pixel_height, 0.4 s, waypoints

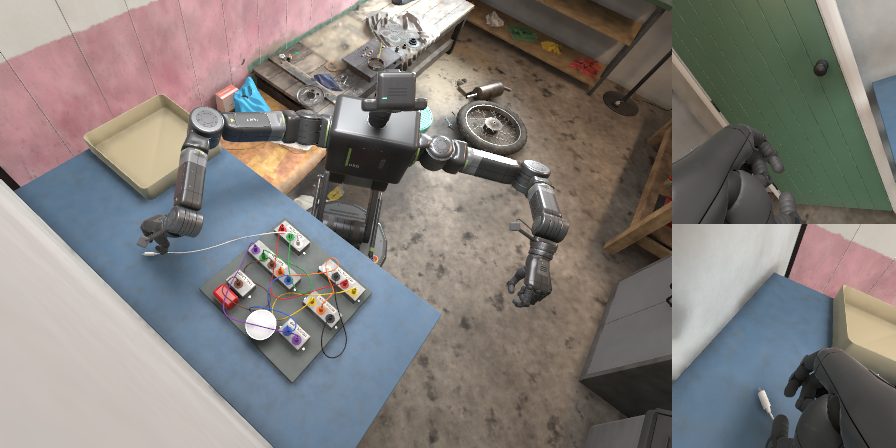R -399 1021 506, -19 96 -21, -75 0 66, 11, tips 18 29 106, 17 65 108, 6 43 74, -10 40 66, -21 39 60. L 614 912 355, -26 91 -34, 12 38 92, 11, tips 17 -29 106, 17 -65 108, 6 -44 74, -10 -40 66, -21 -39 59. Base. Camera 1103, 11 85 52, 99 -13 0

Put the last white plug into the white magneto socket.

R148251047492549510501t500500500i500500500m500500499r500500500l500500500 L510298192500500500499t499500500i500500500m500500500r500500500l500500500 B500500500
